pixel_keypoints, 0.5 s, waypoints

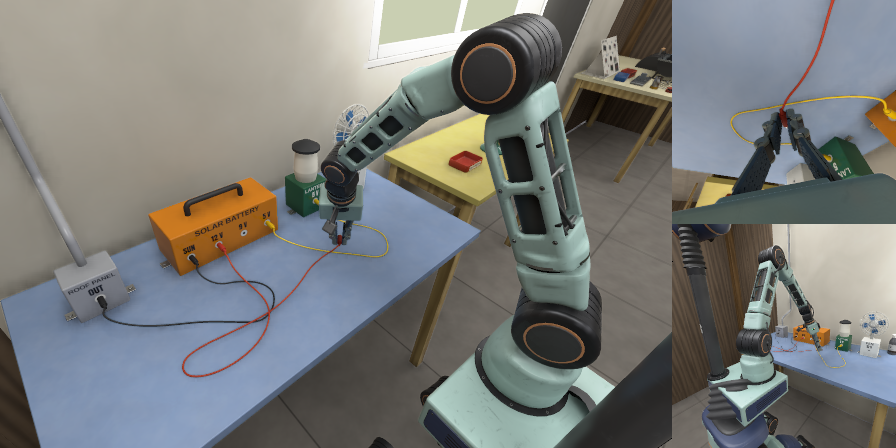R 10 34 942, -1 54 84, -100 -4 2, 11. Base. Camera 680, 6 -79 -61

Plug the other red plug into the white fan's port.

R543421645536458634531461627 B500500500
